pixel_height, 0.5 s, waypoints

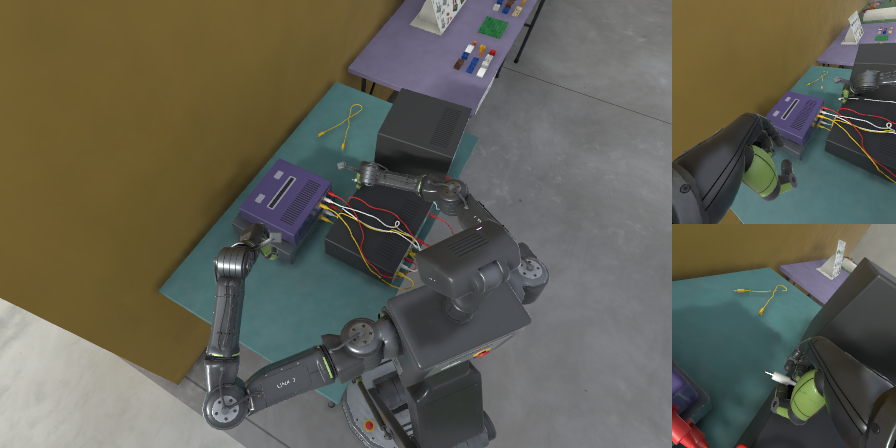R 87 1273 950, -19 98 5, 26 0 97, 11, tips 17 29 106, 17 66 108, 7 43 74, -10 40 66, -22 39 59. L -172 973 509, 39 91 15, 36 0 -93, 11, tips 18 -29 106, 17 -65 107, 6 -43 74, -10 -40 66, -21 -39 60. Base. Camera 1391, 0 86 51, 100 0 0

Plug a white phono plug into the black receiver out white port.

R358181113500500500493t500505500i501495500m500500499r500500500l500500500 L273245418500500500499t500500500i500500500m500500500r500500498l500500500 B500500501
